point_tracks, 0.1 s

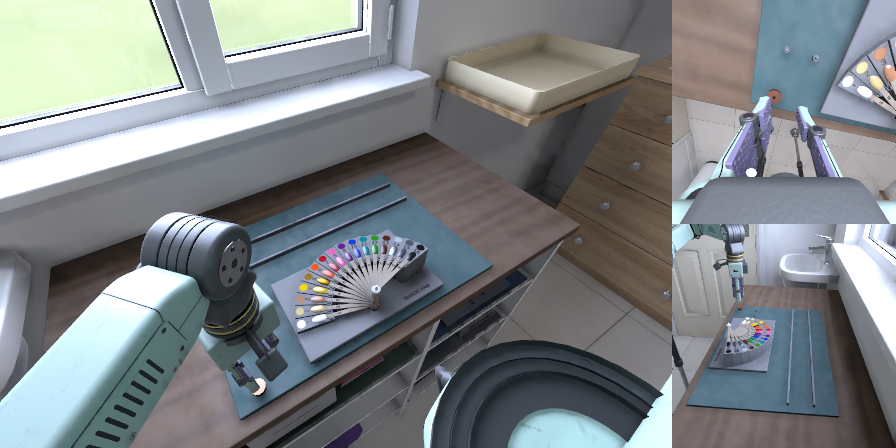R -112 202 452, 4 71 70, 72 -51 47, 33. Base. Camera 546, -3 -71 -70
0: (236.2, 322.0, 0.368)
1: (242.3, 375.8, 0.439)
2: (272.6, 349.6, 0.464)
base: (0.000, 0.000, 0.000)

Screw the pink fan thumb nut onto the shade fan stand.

0: (231.4, 339.5, 0.382)
1: (237.5, 389.1, 0.453)
2: (266.8, 362.6, 0.479)
